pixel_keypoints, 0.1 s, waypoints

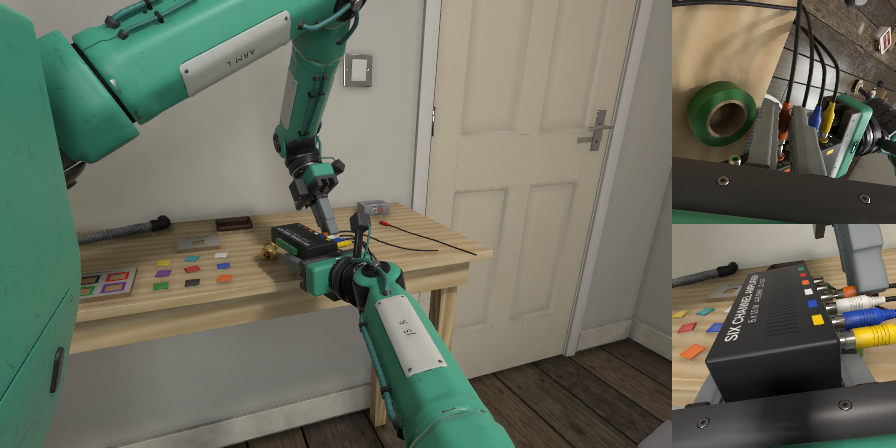R -54 58 722, -56 -19 81, 83 -16 54, 60. L -12 13 772, 35 90 -25, 45 -39 -80, 10. Camera 324, 0 -95 -31

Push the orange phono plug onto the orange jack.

R511573506458549514491539503 L468429493490507497486513487
